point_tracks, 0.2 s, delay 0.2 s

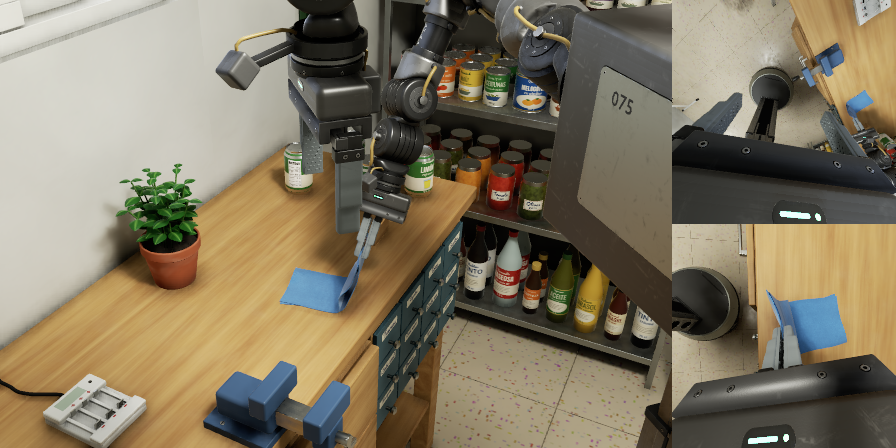R 48 49 1328, -29 94 18, -94 -32 14, 3. L -7 -34 693, 1 85 52, -29 -50 82, 110. Camera 1723, -1 -85 -52
0: (381.4, 187.7, 1.306)
1: (367.3, 251.8, 1.327)
2: (355.6, 247.8, 1.330)
10: (326.2, 65.8, 0.630)
11: (310.3, 158.5, 0.746)
12: (348.3, 221.0, 0.639)

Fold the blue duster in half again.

0: (349.5, 183.8, 1.322)
1: (345.2, 248.9, 1.338)
2: (334.8, 246.9, 1.342)
10: (326.1, 65.8, 0.630)
11: (310.3, 158.5, 0.746)
12: (348.2, 221.0, 0.639)
